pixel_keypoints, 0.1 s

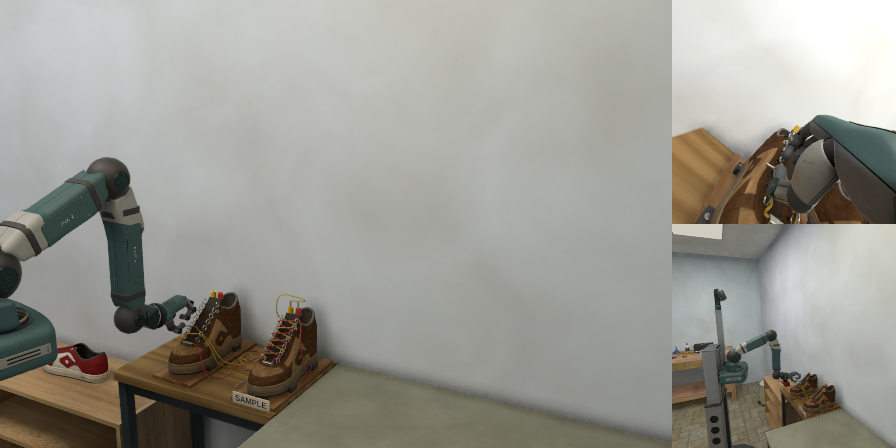R -409 275 1933, 32 63 70, 41 -76 50, 4, tips 18 33 106, 18 61 108, 6 43 74. Camera 876, 0 -97 -25

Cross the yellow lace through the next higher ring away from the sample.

R330618504350657506356642507t499500500i500500500m500500500
